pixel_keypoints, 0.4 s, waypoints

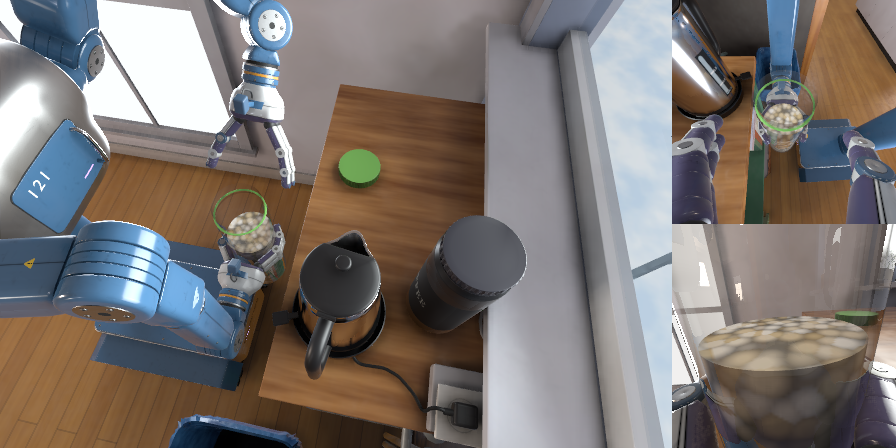R -172 12 794, 19 -86 47, 98 18 -8, 75, tips 0 -48 145, 12 44 146, -12 44 146. L -156 -99 659, -19 92 35, -96 -25 13, 126, tips 0 75 145, 12 -74 146, -12 -74 147. Camera 722, 0 -45 -89

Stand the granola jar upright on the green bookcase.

R403582497403501498438511499t500531495i500475496m500475496 L421322506376409504450436505t500500500i500501500m500500500
